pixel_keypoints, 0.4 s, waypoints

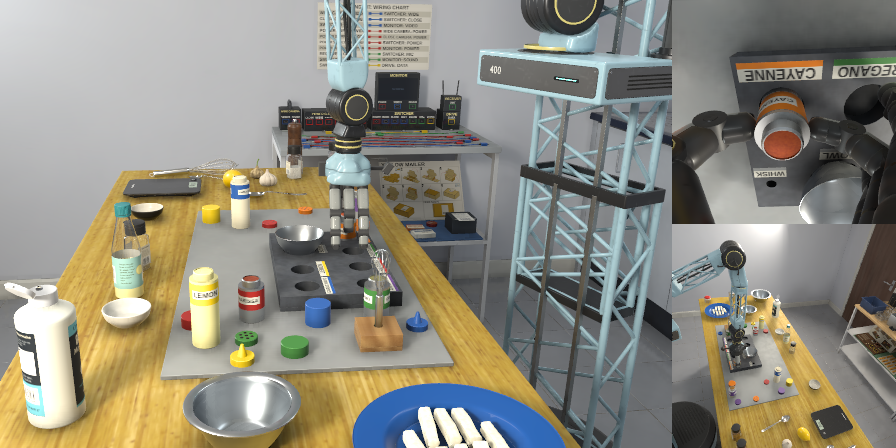R 24 7 1558, -2 95 31, 6 31 -95, 43, tips 0 -36 158, 30 94 176, 0 31 160, -30 95 177. Base. Camera 1455, 2 -95 -31

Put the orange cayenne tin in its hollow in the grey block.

R510406500508475506511490494t500489512i500518490m500512510r500518489 B500500500
